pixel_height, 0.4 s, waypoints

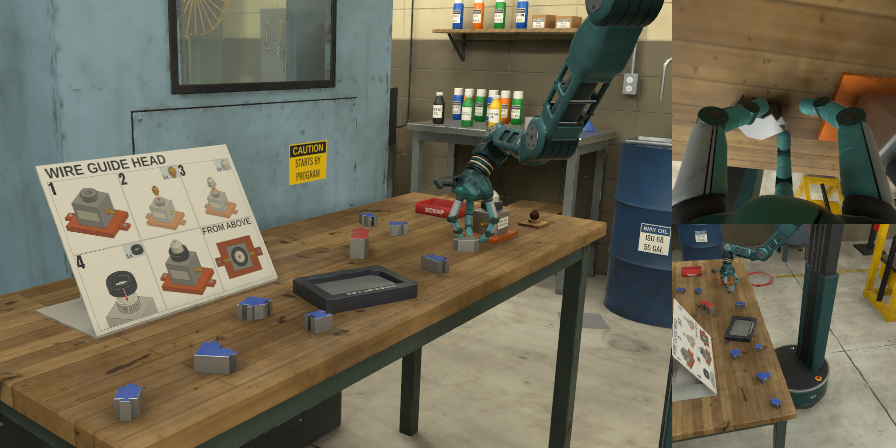R 336 434 1722, 0 100 -4, 89 2 46, 44, tips 0 -30 152, 26 15 153, -26 15 152. Base. Camera 460, 0 23 97, 100 -2 0

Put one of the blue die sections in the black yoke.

R470234027500500500492t500506502i500500499m505497501
